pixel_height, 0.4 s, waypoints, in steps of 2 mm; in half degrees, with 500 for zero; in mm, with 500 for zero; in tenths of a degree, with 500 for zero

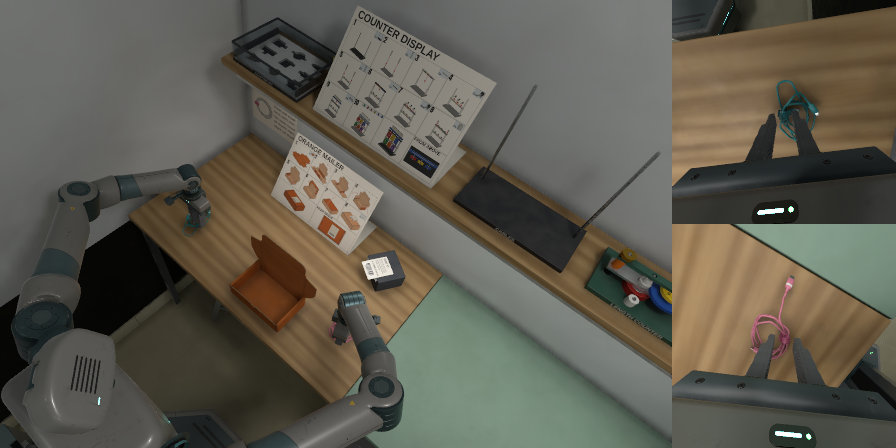R 177 1449 542, 0 100 -1, -37 -1 -93, 34. L -371 1447 974, -1 100 0, -77 0 64, 30. Base. Camera 2308, 9 82 57, 99 -11 0

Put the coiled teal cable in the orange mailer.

R340338417500500500500 L199224418500500500500 B500500500
